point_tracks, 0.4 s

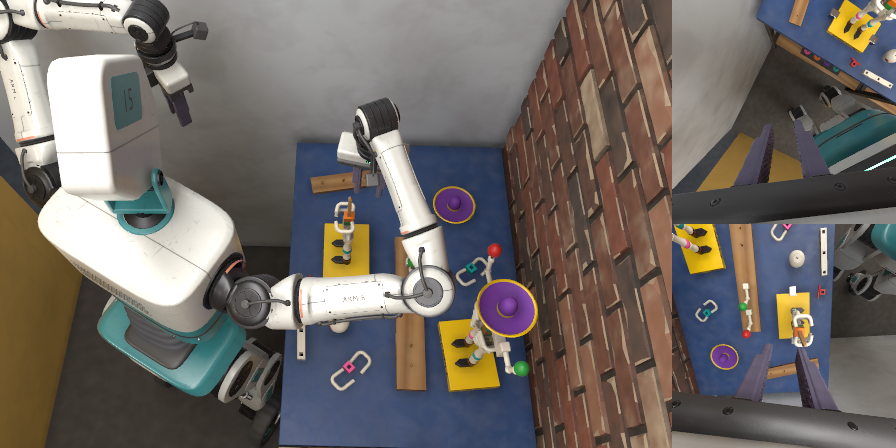R 68 -75 1259, -1 40 92, -98 -21 8, 35. L -322 -229 1243, -1 45 89, 59 73 -36, 30. Base. Camera 1474, 1 -44 -90
0: (371.3, 158.7, 1.149)
1: (380.4, 189.9, 1.257)
2: (354.8, 184.6, 1.262)
10: (165.3, 73.2, 1.136)
11: (185.3, 120.1, 1.234)
12: (173.3, 104.2, 1.252)
base: (0.000, 0.000, 0.000)

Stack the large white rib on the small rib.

0: (401.7, 166.7, 1.145)
1: (409.5, 198.2, 1.251)
2: (386.2, 186.7, 1.262)
10: (165.2, 73.3, 1.136)
11: (185.3, 120.1, 1.234)
12: (173.3, 104.3, 1.252)
